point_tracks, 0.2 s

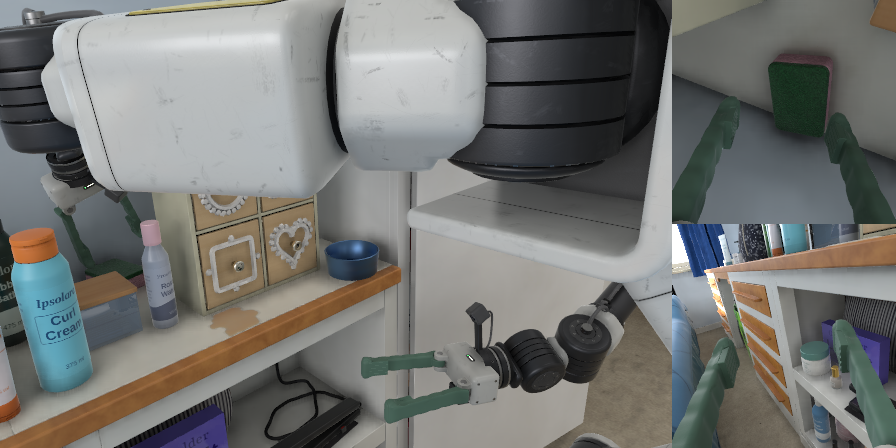R 67 236 746, -97 9 -24, -26 -30 92, 90. L -387 32 889, 4 73 69, -68 52 -51, 82. Camera 1126, -4 -94 -33
0: (456.4, 372.9, 0.774)
1: (394.7, 410.3, 0.695)
2: (369.0, 365.1, 0.796)
10: (85.2, 187.9, 0.807)
11: (83.7, 257.9, 0.863)
12: (137.0, 226.0, 0.915)

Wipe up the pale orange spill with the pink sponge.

0: (456.4, 373.0, 0.774)
1: (394.7, 410.4, 0.695)
2: (369.0, 365.2, 0.796)
10: (90.8, 197.8, 0.819)
11: (85.7, 268.0, 0.869)
12: (139.1, 237.7, 0.925)
